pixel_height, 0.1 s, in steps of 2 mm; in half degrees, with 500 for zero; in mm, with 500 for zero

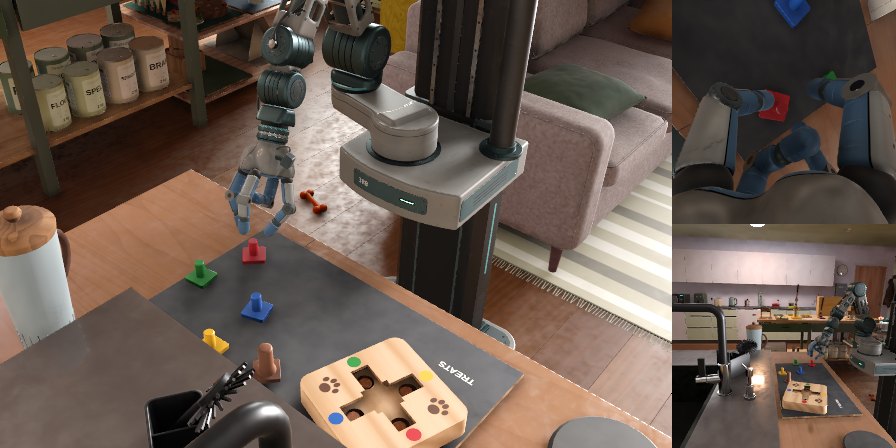R -150 850 1154, -19 85 -49, -93 0 37, 37, tips 0 -29 158, 48 0 158, 0 28 157, 23 0 98. Camera 1712, 0 59 81, 100 0 0

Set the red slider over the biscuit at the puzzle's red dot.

R253228427t500500500i500500500m500501500r500500500
